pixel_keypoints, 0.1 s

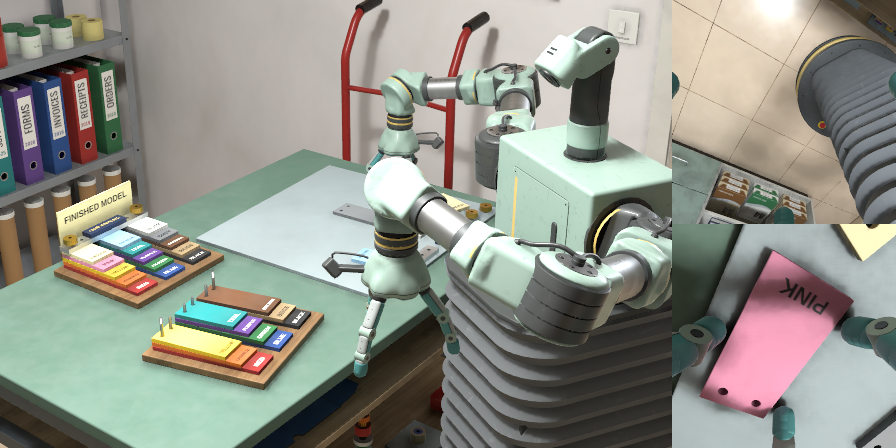R 143 -85 2453, -2 92 39, -57 31 -76, 86, tips 0 -52 147, 44 25 146, -44 25 146. L 84 168 1490, 1 90 43, -38 -39 84, 142, tips 0 82 147, 71 -41 147, -71 -41 147. Base. Camera 1840, -1 -90 -43

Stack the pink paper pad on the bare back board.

R562373500570437498549454502t500508500i492496500m508496500 L559562500 B500500500
